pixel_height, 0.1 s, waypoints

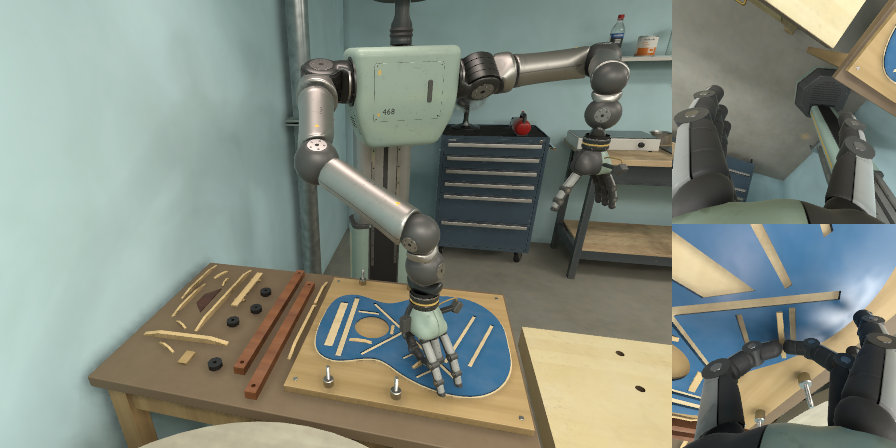R 170 627 658, 3 100 -6, 47 -7 -88, 0, tips 0 -11 129, 23 82 143, 0 6 131, -23 84 143. L 645 394 982, 0 100 1, -98 1 -17, 126, tips 0 76 145, 23 -74 147, 0 -74 147, -23 -74 147. Base. Camera 670, -1 41 91, 100 3 0

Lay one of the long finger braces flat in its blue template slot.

R421361043499498500500t500504497i500500500m500494497r500500500 L580202276499500500500 B500500501
